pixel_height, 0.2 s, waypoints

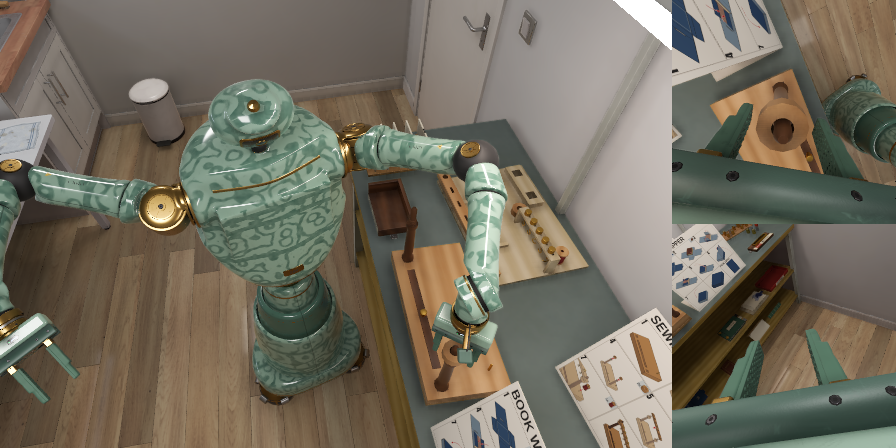R -531 780 267, 63 53 -56, -66 0 -75, 46. L 208 915 368, -6 99 -12, -87 0 49, 65. Base. Camera 1173, -3 79 62, 100 4 0

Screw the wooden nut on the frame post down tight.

R057383393 L453350256509500496500 B500500500
